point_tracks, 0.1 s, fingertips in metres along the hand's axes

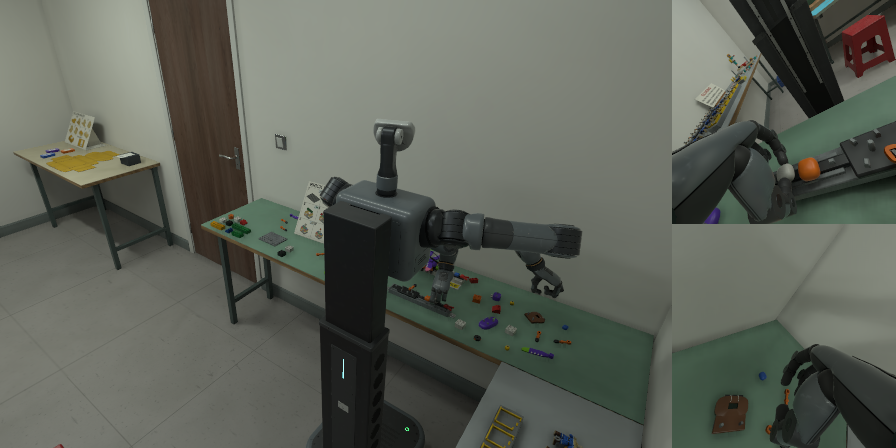R 793 270 1567, 0 89 46, 92 18 -34, 13, tips 17 26 108, 26 67 109, 6 44 75, -13 40 67. L 411 319 1700, 0 88 47, 36 -44 83, 7, tips 17 -29 108, 25 -61 109, 6 -44 64, -13 -42 57. Base. Camera 1889, 0 -89 -46
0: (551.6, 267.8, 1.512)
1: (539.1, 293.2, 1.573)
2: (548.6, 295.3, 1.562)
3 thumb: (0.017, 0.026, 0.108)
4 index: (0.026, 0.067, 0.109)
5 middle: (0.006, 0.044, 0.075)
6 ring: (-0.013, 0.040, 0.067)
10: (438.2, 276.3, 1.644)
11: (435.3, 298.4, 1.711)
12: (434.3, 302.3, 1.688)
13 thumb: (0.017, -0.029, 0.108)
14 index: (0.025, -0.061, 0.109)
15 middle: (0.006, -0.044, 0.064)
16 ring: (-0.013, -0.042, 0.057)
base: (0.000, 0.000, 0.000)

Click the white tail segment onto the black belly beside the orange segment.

0: (551.5, 267.7, 1.513)
1: (539.0, 293.1, 1.574)
2: (548.6, 295.2, 1.563)
3 thumb: (0.017, 0.025, 0.108)
6 ring: (-0.013, 0.041, 0.067)
10: (437.9, 276.9, 1.646)
11: (434.9, 299.4, 1.710)
12: (434.1, 302.3, 1.694)
13 thumb: (0.018, -0.038, 0.104)
14 index: (0.024, -0.051, 0.104)
15 middle: (0.006, -0.044, 0.065)
